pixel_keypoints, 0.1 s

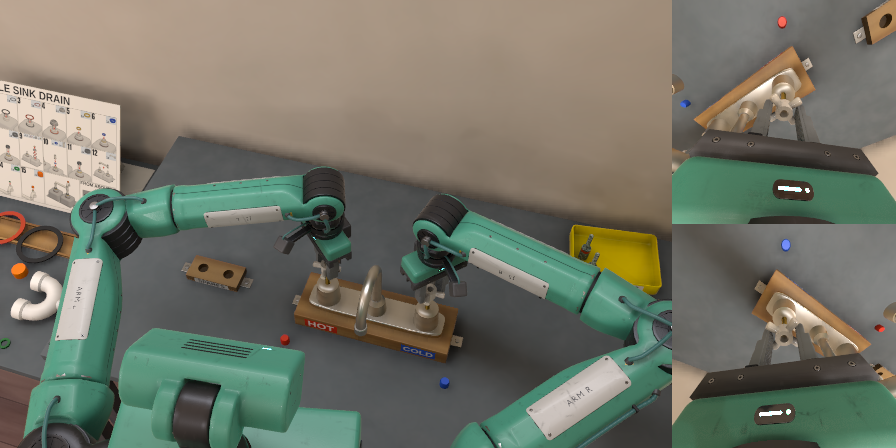R 174 124 1297, 2 61 79, -89 38 -26, 33. L -17 78 1339, 1 61 79, -48 -69 54, 33. Base. Camera 1260, -3 -62 -79

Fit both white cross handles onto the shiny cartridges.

R598546504601594503582608505 L488506505488558498493569511 B500500500
